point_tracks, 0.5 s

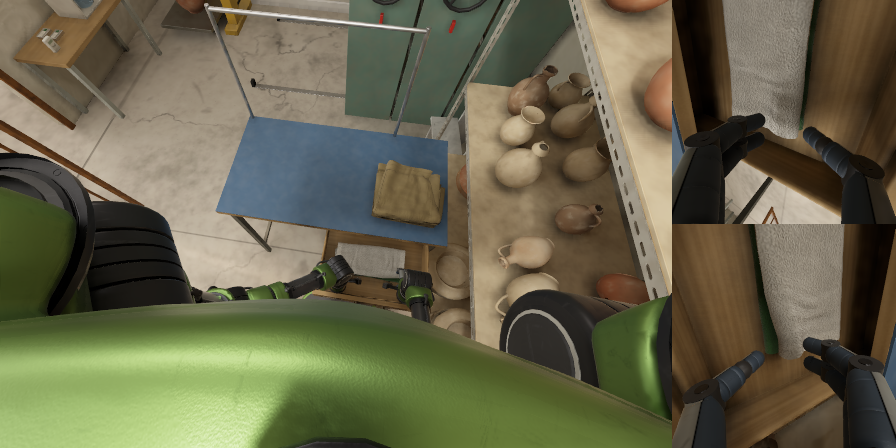R 259 228 1015, 7 -11 99, 14 -98 -12, 42, tips 0 -30 146, 12 29 147, -12 29 147. L 16 192 1029, 7 -11 99, -14 98 12, 41, tips 0 30 146, 12 -29 147, -12 -28 147. Base. Camera 1800, 0 -36 -93
0: (405.1, 290.4, 0.896)
1: (397.7, 286.6, 1.018)
2: (400.3, 271.9, 1.011)
3: (0.000, -0.030, 0.146)
4: (0.012, 0.029, 0.147)
5: (-0.012, 0.029, 0.147)
10: (336.9, 279.6, 0.910)
11: (337.7, 276.9, 1.033)
12: (339.8, 262.6, 1.025)
13: (0.000, 0.030, 0.146)
14: (0.012, -0.029, 0.147)
15: (-0.012, -0.028, 0.147)
base: (0.000, 0.000, 0.000)

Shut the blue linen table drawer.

0: (408.0, 290.6, 0.857)
1: (399.8, 288.3, 0.978)
2: (402.1, 273.7, 0.975)
3: (0.000, -0.027, 0.145)
4: (0.012, 0.027, 0.146)
5: (-0.012, 0.026, 0.146)
10: (332.3, 276.0, 0.863)
11: (333.7, 273.7, 0.985)
12: (335.8, 258.7, 0.978)
14: (0.012, -0.028, 0.146)
